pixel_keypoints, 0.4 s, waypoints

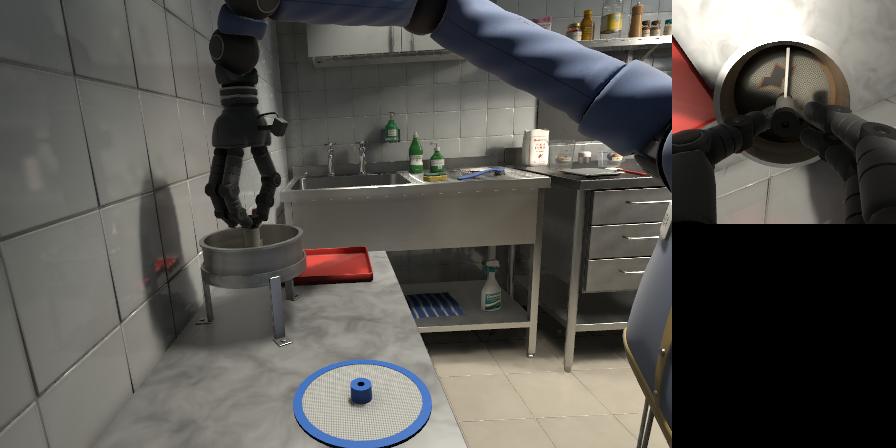R -148 -19 707, 5 97 22, -50 22 -84, 36, tips 0 -29 176, 15 29 178, -15 29 178. Camera 1147, -5 -97 -22

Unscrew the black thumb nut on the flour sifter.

R407377497433479479397485517t500500500i500500500m500500500
